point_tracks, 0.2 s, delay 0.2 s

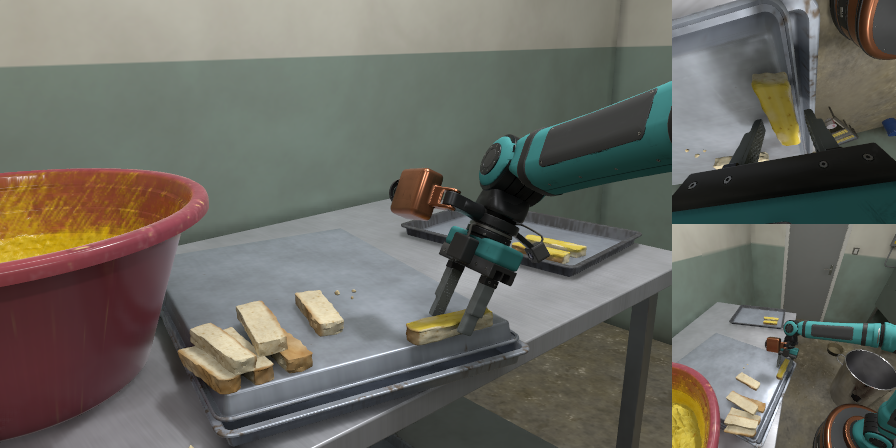R 164 131 855, -40 92 4, 44 23 -87, 56. Camera 442, -3 -96 -27
0: (485.8, 238.2, 0.850)
1: (435.5, 306.8, 0.888)
2: (468.1, 326.3, 0.822)

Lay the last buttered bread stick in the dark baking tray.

0: (485.5, 238.8, 0.850)
1: (441.2, 310.9, 0.876)
2: (461.2, 323.0, 0.835)
